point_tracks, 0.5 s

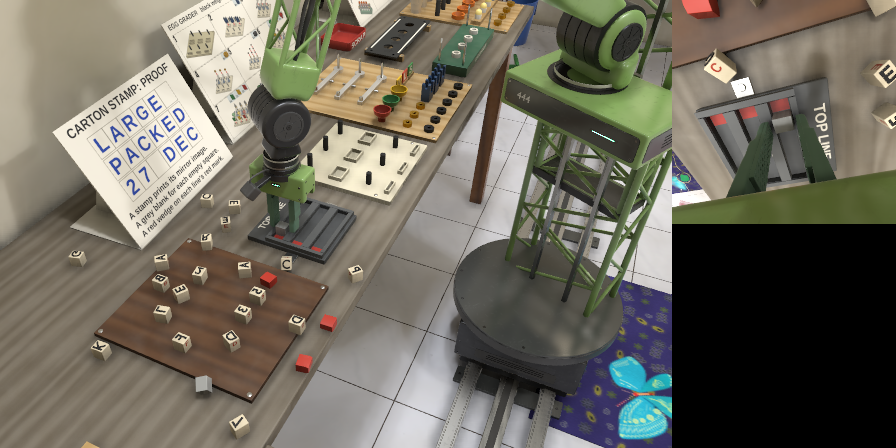R -99 6 1188, -1 78 62, -91 -27 32, 31. Base. Camera 1611, 0 -77 -64
0: (281.1, 174.0, 1.114)
1: (295.5, 229.6, 1.180)
2: (272.2, 222.5, 1.196)
base: (0.000, 0.000, 0.000)

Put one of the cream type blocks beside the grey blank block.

0: (279.7, 164.4, 1.101)
1: (294.3, 221.0, 1.168)
2: (271.1, 214.2, 1.184)
